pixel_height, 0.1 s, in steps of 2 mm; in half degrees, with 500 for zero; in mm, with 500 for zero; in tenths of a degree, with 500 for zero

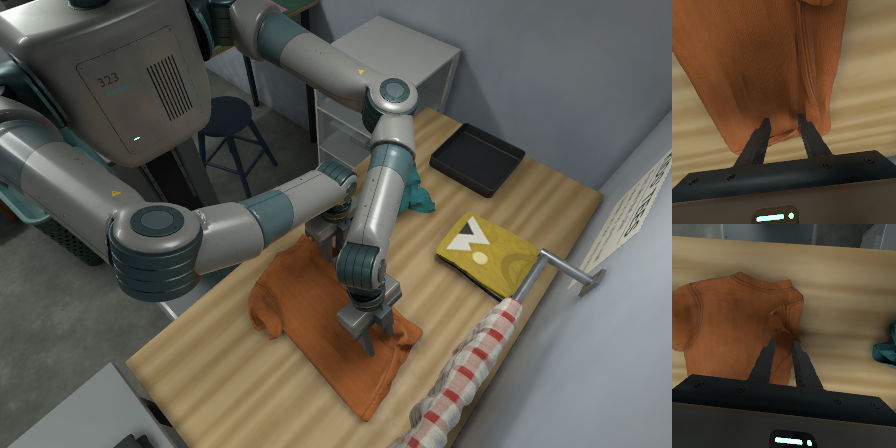R -7 777 461, -1 100 0, 73 1 68, 30. L 90 791 247, 19 97 -17, 73 -2 69, 49. Base. Camera 1608, 0 82 57, 100 0 0

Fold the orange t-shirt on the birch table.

R336251412500500499500 L379338406500500500500 B500500500
